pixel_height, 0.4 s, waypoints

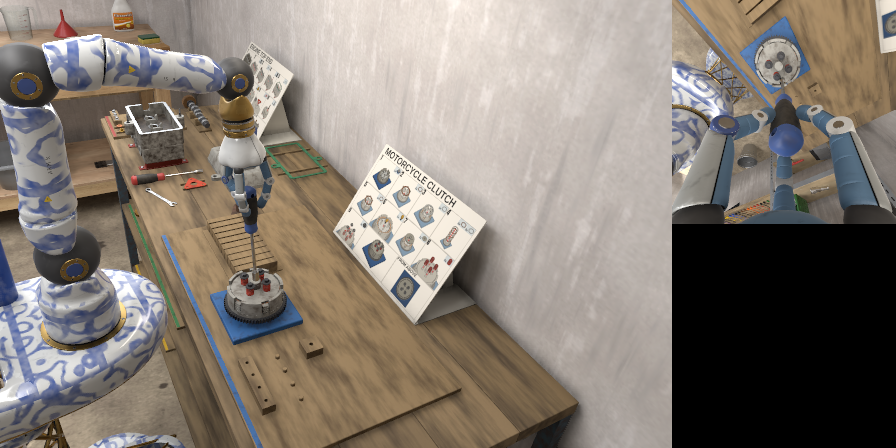R -136 592 946, 10 99 -5, 82 -11 -56, 29, tips 0 -20 147, 20 13 150, -20 12 150. Base. Camera 919, 4 56 83, 100 -7 0

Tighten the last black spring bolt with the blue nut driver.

R246203327499413501484t500505499i494496498m505496498 B501500500
